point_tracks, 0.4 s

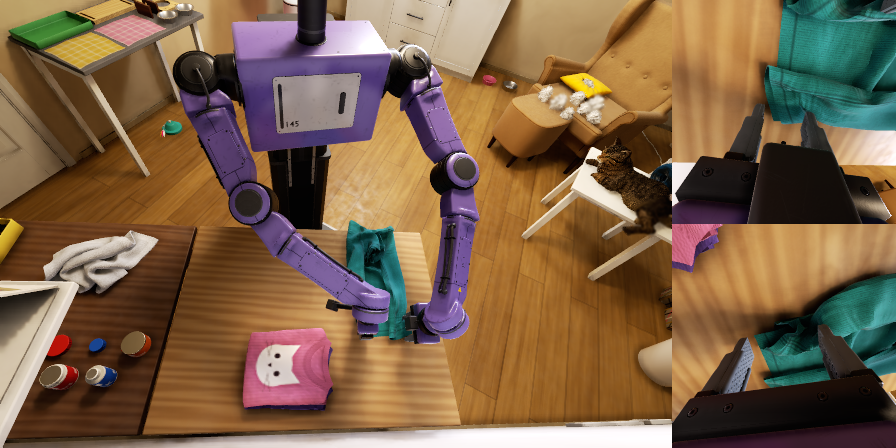R 78 271 843, 1 46 89, -2 -89 46, 78. L 208 295 851, -17 43 89, -1 -90 43, 46. Base. Camera 883, 10 -56 -82
0: (366.4, 311.1, 0.737)
1: (363.8, 338.2, 0.821)
2: (361.7, 301.9, 0.866)
10: (427.6, 321.1, 0.745)
11: (407.3, 315.0, 0.865)
12: (410.0, 339.7, 0.836)
base: (0.000, 0.000, 0.000)

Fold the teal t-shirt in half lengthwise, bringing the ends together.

0: (366.8, 314.0, 0.759)
1: (362.6, 339.6, 0.844)
2: (360.6, 304.1, 0.888)
10: (424.0, 324.8, 0.758)
11: (405.3, 317.6, 0.879)
12: (407.7, 342.0, 0.851)
